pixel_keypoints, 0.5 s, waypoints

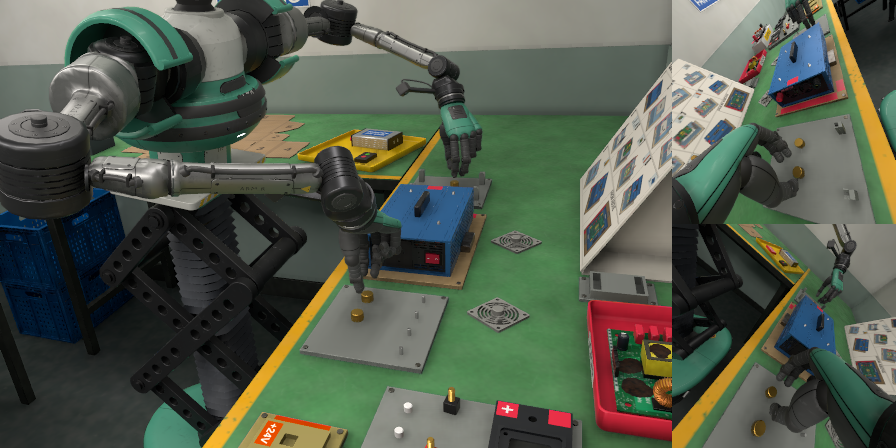R 43 79 888, 8 91 40, 36 -41 84, 31, tips 15 24 124, 24 70 125, 6 70 125, -10 41 66, -22 39 59. L 264 -126 1302, 10 90 42, -17 -40 90, 32, tips 15 -23 125, 24 -70 126, 6 -70 126, -10 -40 66, -21 -39 59. Base. Camera 492, -8 -91 -41

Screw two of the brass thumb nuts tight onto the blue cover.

R525492522524609523534586518t500500500i500500500m500500500r500500500l500500500 L616356510613427512622440508t500500500i500500500m500500500r500500500l500500500 B500500500
